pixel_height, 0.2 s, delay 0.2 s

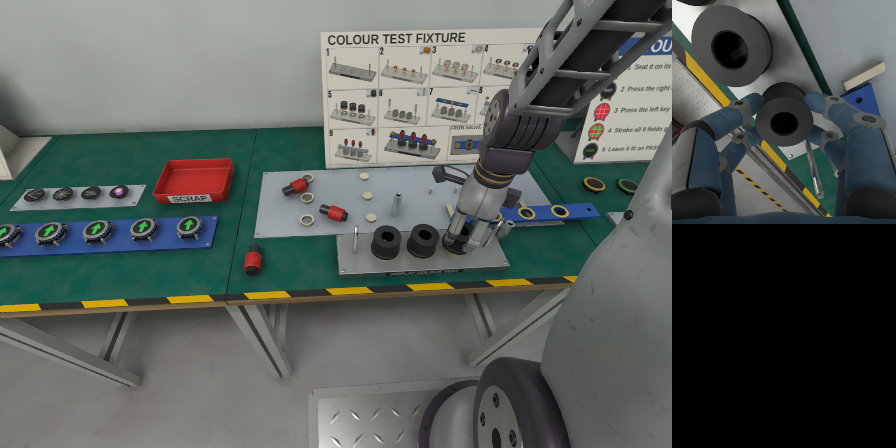R 252 480 368, 0 100 0, 45 0 89, 37, tips 19 -26 146, 18 27 146, -18 28 146, -18 -27 146. Base. Head -4 51. Camera 546, 0 78 63, 100 0 0

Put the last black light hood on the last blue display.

R460233063500500500485t499509498i501487497m501488497r501513497
